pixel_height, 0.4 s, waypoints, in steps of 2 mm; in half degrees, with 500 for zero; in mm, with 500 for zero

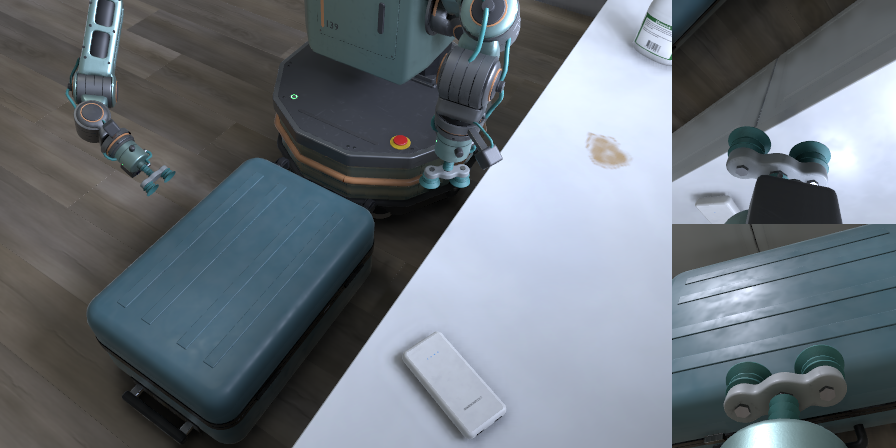R -365 842 810, 74 43 -52, -56 -3 -83, 40. L 167 642 621, -3 100 -4, 100 3 9, 40. Camera 1145, 0 77 64, 100 1 0

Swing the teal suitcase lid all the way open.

R172213100476498460500 L443180252
